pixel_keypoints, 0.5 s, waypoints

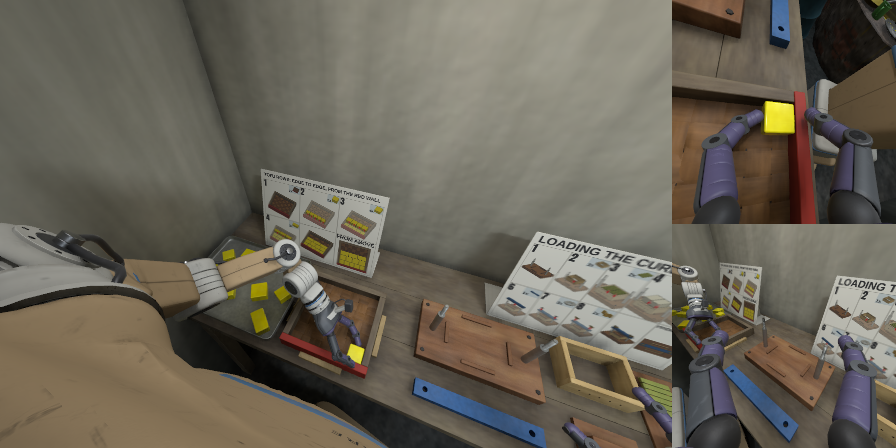R 419 290 374, -30 -57 76, 95 -21 22, 126, tips 0 -74 146, 0 74 147. L 46 327 632, 57 81 11, -32 35 -88, 48, tips 0 32 146, 0 -32 147. Base. Head 33 45. Camera 730, 0 -71 -71

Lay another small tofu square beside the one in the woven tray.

R877907501737811501805756500 L451562584474621624482589619t500506500i500494500 B500500500
